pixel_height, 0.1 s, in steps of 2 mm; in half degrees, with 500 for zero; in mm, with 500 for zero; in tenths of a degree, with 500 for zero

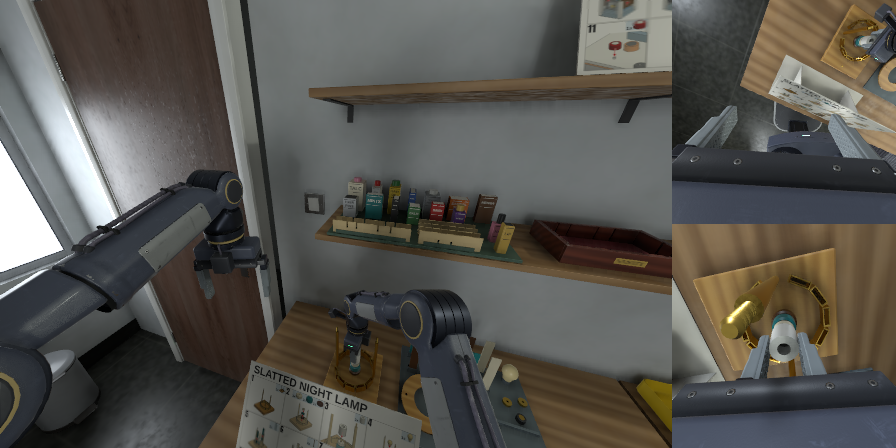R 67 717 512, 0 100 0, 41 0 91, 32. L -210 331 381, 0 100 0, 100 0 5, 110. Base. Camera 1591, 0 41 91, 100 0 0

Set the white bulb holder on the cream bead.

R354353436500557500515 B500500500
